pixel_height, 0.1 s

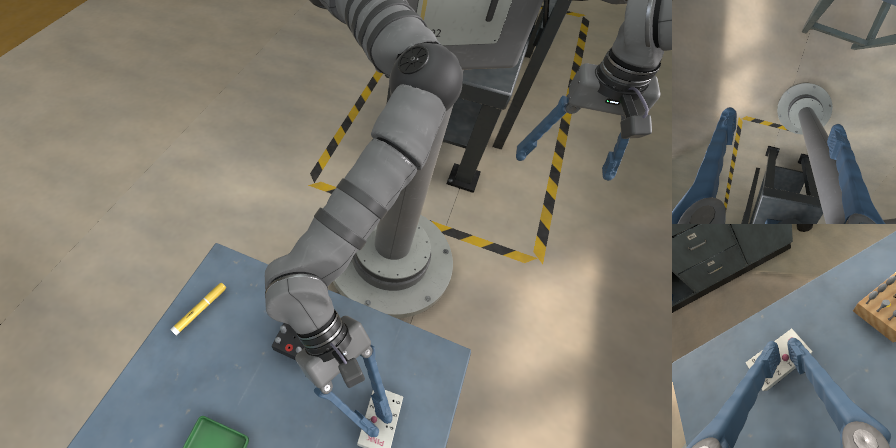R 61 682 102, 46 71 -53, -76 0 -65, 12. L 384 504 471, 0 100 0, -95 0 31, 124. Camera 734, 0 83 56, 100 0 0

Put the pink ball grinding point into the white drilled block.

R375418055 L564159230
